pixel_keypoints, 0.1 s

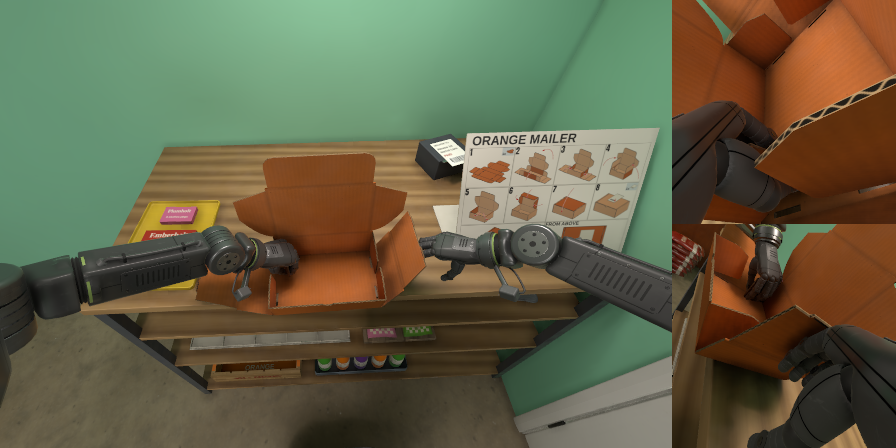R 196 93 638, -24 54 81, -87 -49 6, 58, tips 12 4 105, 18 75 106, 3 74 106, -10 75 102, -23 76 91. L -114 111 717, 1 51 86, -91 36 -20, 0, tips 11 -34 103, 17 -44 104, 2 -43 104, -10 -43 102, -24 -42 92. Base. Head -3 49. Camera 631, 0 -65 -76

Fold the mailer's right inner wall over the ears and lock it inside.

R611508478598568481561541477t500500500i500500500m500500500r500500500l500500500 L442539510447574508454570508t507469482i499517491m502510494r501503499l499501499 B500500500
